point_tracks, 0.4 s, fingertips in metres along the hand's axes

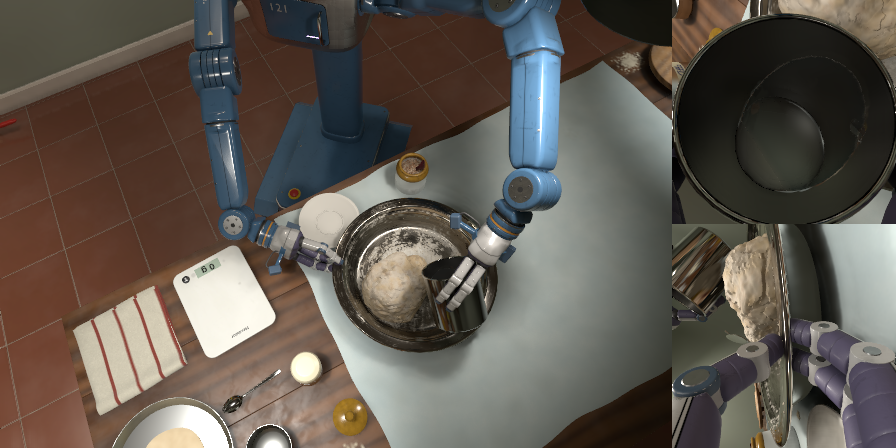R -2 84 1013, 92 38 3, -20 41 89, 0, tips 0 -7 145, 12 8 146, -12 6 146. L 227 120 869, -40 75 53, 45 -34 83, 94, tips 0 57 145, 12 -54 146, -12 -54 147. Camera 997, -5 -44 -90
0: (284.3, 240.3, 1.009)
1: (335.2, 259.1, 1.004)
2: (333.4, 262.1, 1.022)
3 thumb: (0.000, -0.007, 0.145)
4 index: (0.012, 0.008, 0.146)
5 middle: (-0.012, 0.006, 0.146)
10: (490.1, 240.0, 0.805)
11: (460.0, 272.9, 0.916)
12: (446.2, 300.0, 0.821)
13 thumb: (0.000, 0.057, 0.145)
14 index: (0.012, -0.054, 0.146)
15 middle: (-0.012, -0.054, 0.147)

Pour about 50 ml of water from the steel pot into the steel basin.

0: (283.9, 240.3, 1.010)
1: (334.7, 259.1, 1.005)
2: (332.9, 262.2, 1.023)
3 thumb: (0.000, 0.017, 0.130)
4 index: (0.012, -0.013, 0.134)
5 middle: (-0.012, -0.011, 0.136)
10: (490.1, 239.6, 0.805)
11: (459.2, 274.3, 0.909)
12: (447.1, 297.8, 0.827)
13 thumb: (0.000, 0.025, 0.143)
14 index: (0.012, -0.028, 0.145)
15 middle: (-0.012, -0.030, 0.146)
